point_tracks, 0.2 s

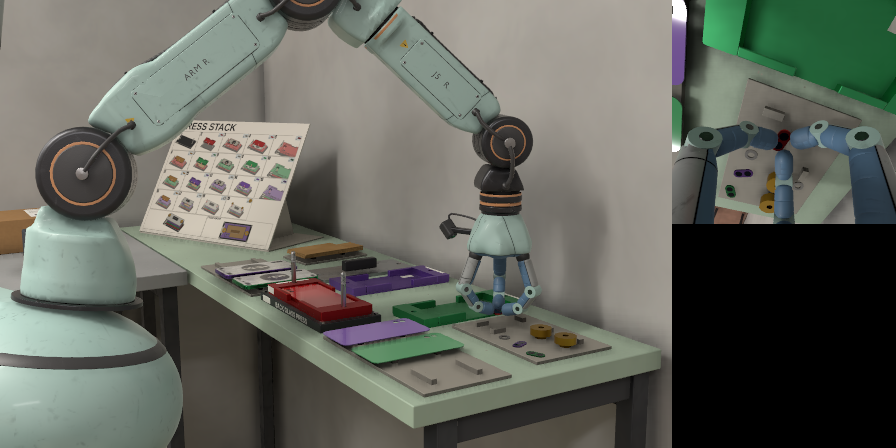R 237 130 1244, 1 98 17, 95 -7 30, 15, tips 0 -15 132, 14 8 132, -13 7 132. Base. Camera 374, -2 -98 -17
0: (498.9, 231.1, 1.223)
1: (486.6, 313.0, 1.239)
2: (507.7, 310.7, 1.249)
3: (0.000, -0.015, 0.132)
4: (0.014, 0.008, 0.132)
5: (-0.013, 0.007, 0.132)
base: (0.000, 0.000, 0.000)

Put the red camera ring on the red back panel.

0: (484.0, 214.7, 1.229)
1: (476.4, 296.1, 1.246)
2: (487.5, 294.4, 1.255)
3: (0.000, -0.010, 0.129)
4: (0.005, 0.003, 0.127)
5: (-0.004, 0.003, 0.127)
